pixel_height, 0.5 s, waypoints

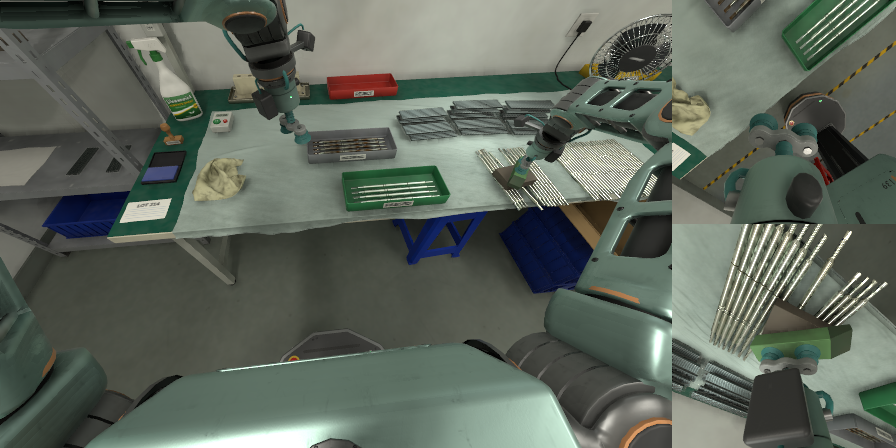R 579 495 540, 12 98 19, -57 22 -79, 0. L -81 280 398, 12 99 5, 68 -5 -73, 40. Camera 554, 0 84 55, 100 0 0

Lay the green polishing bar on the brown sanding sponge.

R521165060501500500540 L294133274
